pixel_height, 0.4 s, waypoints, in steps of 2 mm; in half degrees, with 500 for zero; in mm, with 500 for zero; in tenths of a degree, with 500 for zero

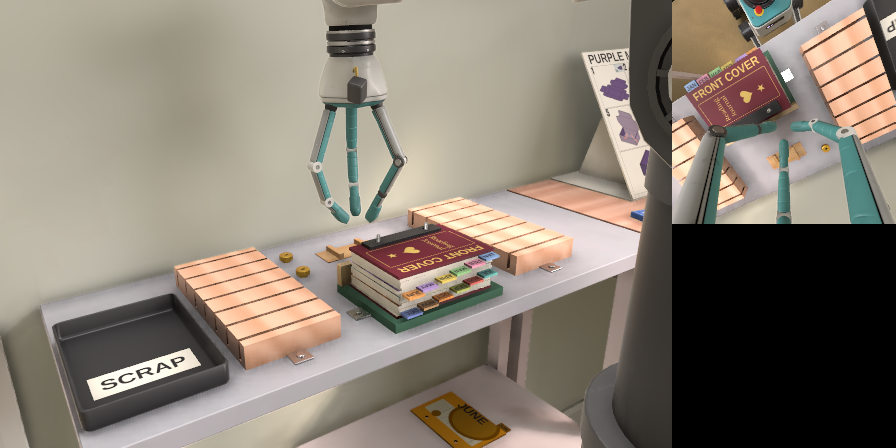R 21 261 737, 2 100 -2, -89 2 46, 24, tips 0 -19 199, 16 9 198, -16 9 198. Base. Camera 1144, -1 35 94, 100 2 0

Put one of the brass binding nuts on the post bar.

R325222433500444502505t500498501i503501501m497502501 B500500500
